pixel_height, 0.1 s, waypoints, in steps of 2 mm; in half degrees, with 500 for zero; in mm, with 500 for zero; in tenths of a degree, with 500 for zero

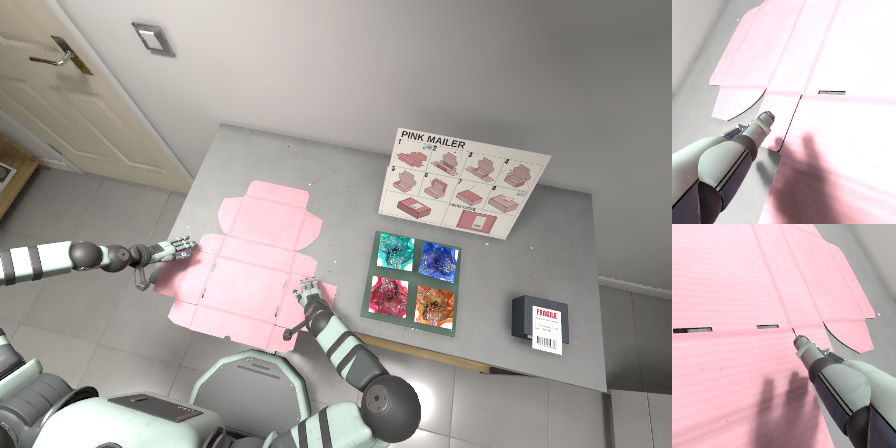R -72 984 149, 1 98 -19, -25 19 95, 24, tips 46 87 62, 22 120 81, 7 126 89, -15 122 82. L -501 983 285, -9 99 -14, -63 -17 -76, 22, tips 47 -87 63, 22 -121 81, 7 -123 91, -15 -122 82. Base. Camera 1819, 0 92 39, 100 0 0

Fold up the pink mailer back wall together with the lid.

R309314413511477507501t500500500i500500500m497503495r500500499 L172254413512520490502t500500500i500500500m497495495r501501500 B500500500
